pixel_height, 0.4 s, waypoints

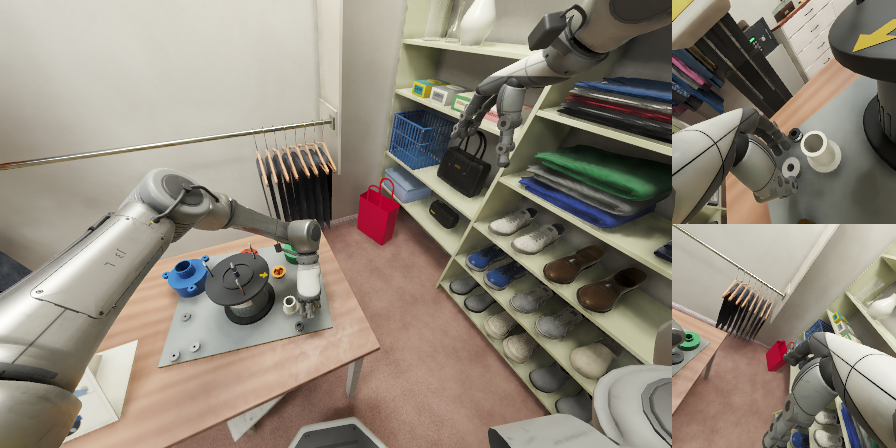R 260 172 399, 0 100 0, -13 0 99, 104, tips 9 -10 133, 25 112 135, 7 113 135, -11 113 131. L -89 660 341, 1 100 -3, -14 3 99, 40, tips 14 -24 133, 25 -80 135, 7 -80 135, -11 -44 71. Base. Camera 700, 0 68 73, 100 0 0

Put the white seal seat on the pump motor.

R477143527 L307306024500500500503t499503500i500500501m500499501r500500501 B500500500
